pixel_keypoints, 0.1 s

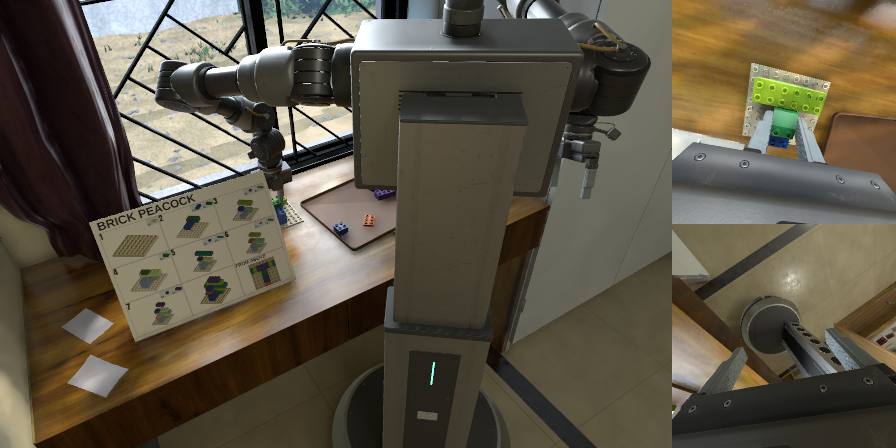R 573 -90 1197, -1 95 32, 22 31 -93, 110. L -188 -67 1477, 0 72 69, 87 -34 36, 31. Base. Camera 924, -5 -78 -63

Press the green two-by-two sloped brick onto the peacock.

R738372500 L434420500441465496435468504 B500500500
